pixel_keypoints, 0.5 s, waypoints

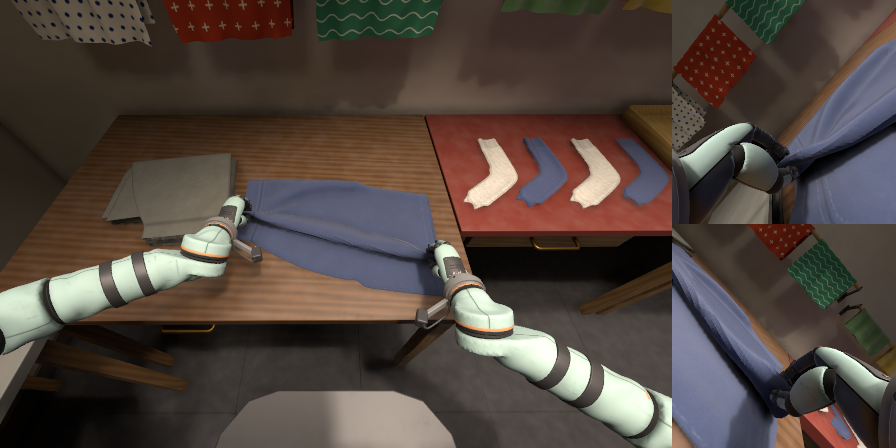R 204 75 600, 0 12 99, 0 -99 12, 1, tips 14 35 103, 17 49 105, 4 47 105. L -212 -22 669, 0 12 99, 0 99 -12, 4, tips 15 -34 103, 17 -50 105, 3 -50 105. Base. Head 0 46. Camera 1332, 0 -58 -82

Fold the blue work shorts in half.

R618553495595569492594540498t498488501i500506500m500508500 L391471493409500491411474496t498511501i500495500m500495500 B500500500 E500499
